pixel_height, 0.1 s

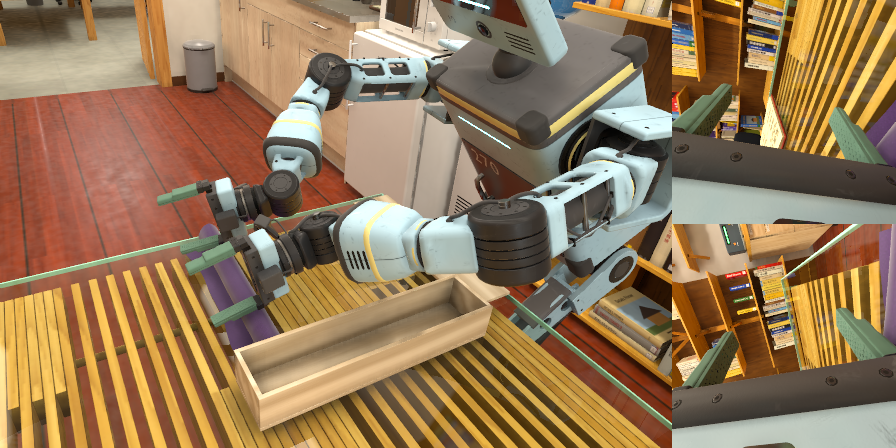R -272 522 805, -94 24 -24, 21 97 12, 108. L -173 523 614, -85 25 -46, 22 97 11, 108. Base. Camera 617, 3 53 85, 100 -5 0

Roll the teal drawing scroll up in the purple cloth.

R168224099500500500502 L199293099500500500502 B500500500
